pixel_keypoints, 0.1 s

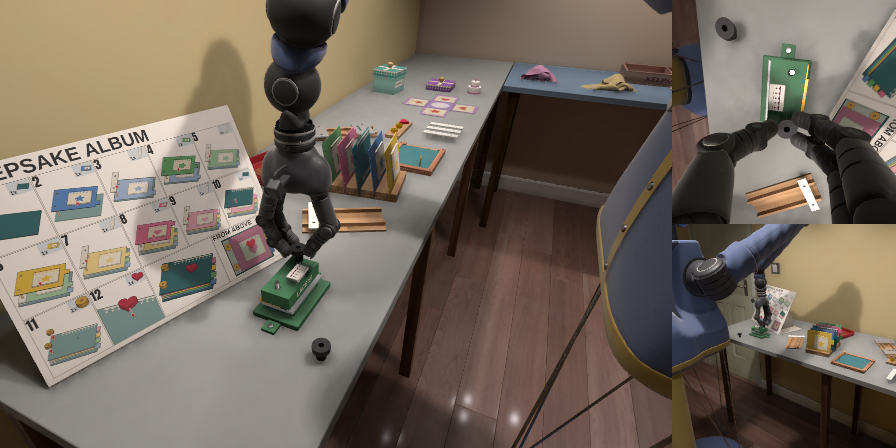R -61 34 716, -1 84 54, -92 -21 32, 16, tips 0 -19 176, 15 19 177, -15 20 178. Base. Camera 509, 1 -84 -54

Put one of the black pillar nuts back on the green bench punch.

R460436503469533506458529500t500505499i500498499m500494498 B500500500
